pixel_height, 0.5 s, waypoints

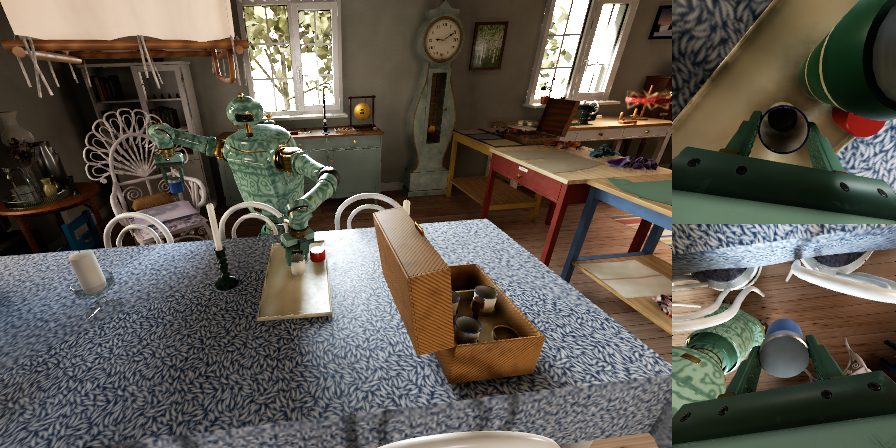R -766 447 1411, -1 100 0, -97 -1 -22, 56. L -163 623 985, -13 98 16, 81 1 58, 57. Base. Camera 683, -1 44 90, 100 3 0

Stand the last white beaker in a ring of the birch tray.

R174180237500500500492 L299248103500494500494 B500500500
